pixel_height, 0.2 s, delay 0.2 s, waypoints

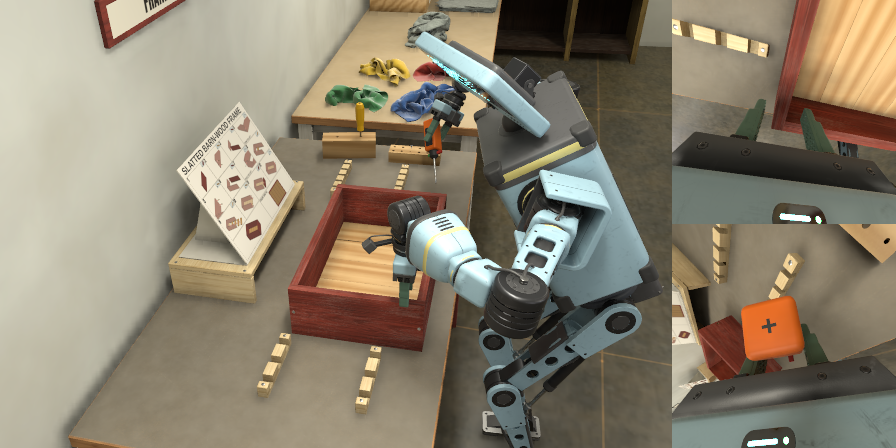R 281 969 1962, -48 82 -31, 68 57 47, 42. L 125 955 1167, -1 100 0, 24 0 97, 50. Base. Camera 1117, -2 55 84, 100 3 0

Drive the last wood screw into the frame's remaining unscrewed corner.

R428127170530484513490 L405292161501499500500 B500500500
